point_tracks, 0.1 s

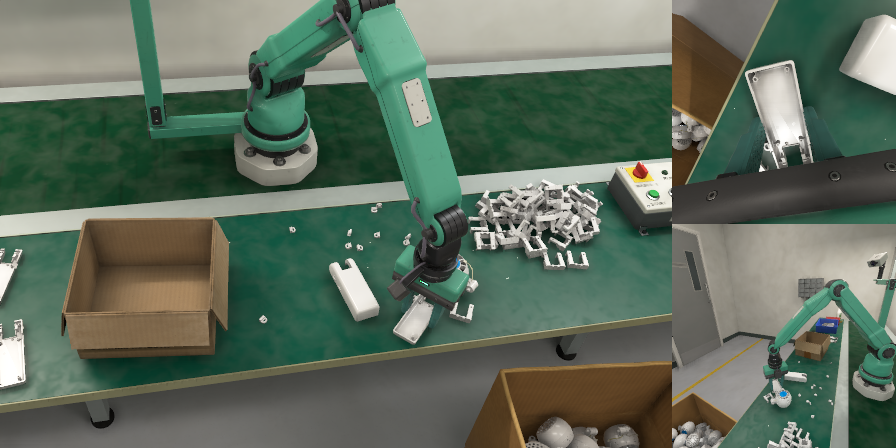R 144 151 1163, -7 68 73, -83 -44 33, 42. Camera 952, 7 -68 -73
0: (431.9, 266.8, 1.076)
1: (435.4, 320.4, 1.152)
2: (403.8, 302.9, 1.173)

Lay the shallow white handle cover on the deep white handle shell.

0: (434.1, 259.1, 1.062)
1: (434.8, 312.3, 1.140)
2: (408.0, 297.6, 1.157)
